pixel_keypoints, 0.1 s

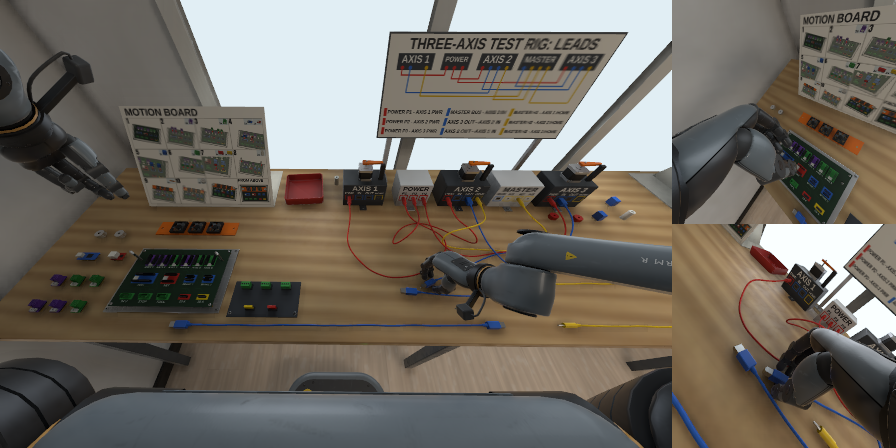R 247 147 574, -5 60 80, -32 -77 56, 20, tips 16 28 124, 25 65 124, 6 65 125, -13 40 67. L -398 -62 401, 25 62 75, 88 18 -44, 20, tips 16 -28 124, 25 -65 124, 6 -65 124, -13 -41 66. Base. Camera 558, 0 -62 -78

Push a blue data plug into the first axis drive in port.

R616549504598591509591575498t500506500i500496500m500494500r500500500 L194353501t500500500i500499500m500499500r500500500
